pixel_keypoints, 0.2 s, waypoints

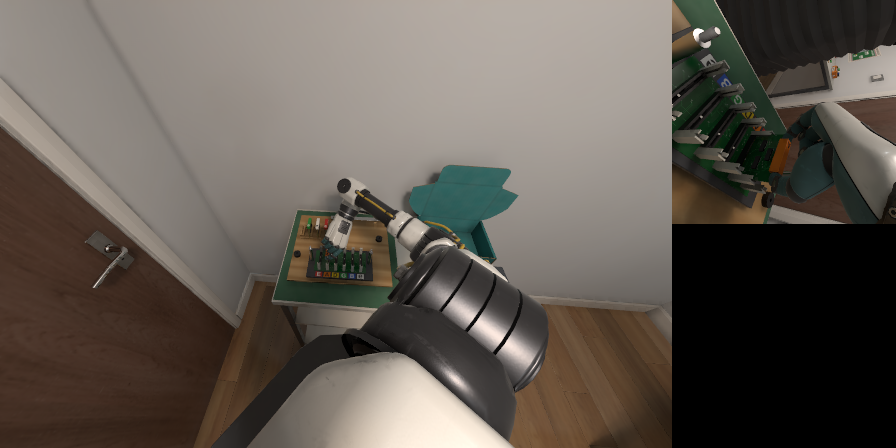R -25 92 789, -51 55 66, -6 74 -67, 26, tips 11 20 123, 13 77 125, 6 45 63, -10 43 56, -22 41 51. Base. Head -47 49. Camera 754, 0 -65 -76

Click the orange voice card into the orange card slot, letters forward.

R510515511492535504492545517t505513498i503484497m500500500r500500500l500500500 B500500500
